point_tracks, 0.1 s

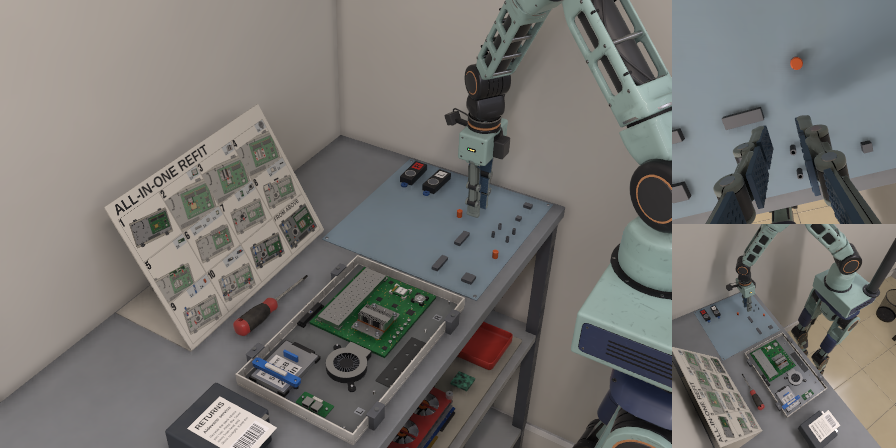R 291 -44 1722, 4 80 60, 56 -51 65, 25. Base. Camera 1077, -3 -80 -60
0: (480.8, 152.0, 1.650)
1: (471.8, 207.2, 1.707)
2: (481.8, 196.4, 1.736)
base: (0.000, 0.000, 0.000)

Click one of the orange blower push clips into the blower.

0: (482.2, 155.5, 1.659)
1: (473.2, 210.2, 1.717)
2: (483.1, 199.3, 1.746)
